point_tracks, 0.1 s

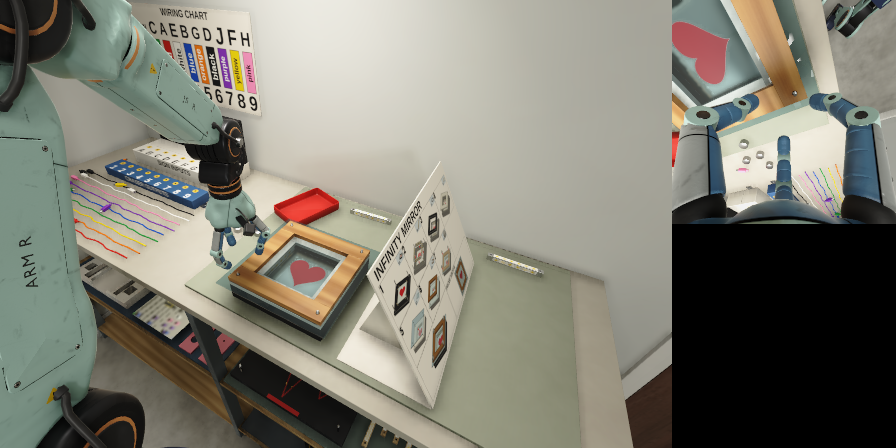R -210 58 688, -2 79 61, -99 6 -11, 65, tips 0 -40 147, 35 20 147, -35 20 147. Base. Camera 1445, 3 -79 -61
0: (228.1, 203.7, 0.615)
1: (258.1, 248.2, 0.693)
2: (218.1, 251.0, 0.683)
3: (0.000, -0.040, 0.147)
4: (0.035, 0.020, 0.147)
5: (-0.035, 0.020, 0.147)
base: (0.000, 0.000, 0.000)

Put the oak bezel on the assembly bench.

0: (229.1, 214.9, 0.616)
1: (259.2, 256.4, 0.698)
2: (218.7, 263.3, 0.679)
3: (0.000, -0.041, 0.147)
4: (0.036, 0.020, 0.147)
